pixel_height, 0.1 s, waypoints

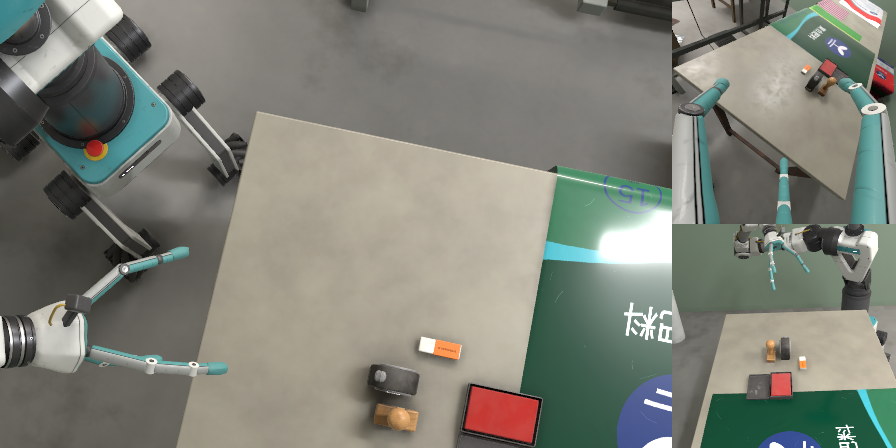R -190 1122 63, 78 62 11, 4 12 -99, 175, tips 0 -96 200, 83 48 200, -83 48 200. Camera 1292, 1 98 17, 100 -1 0

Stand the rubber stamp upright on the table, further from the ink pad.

hold
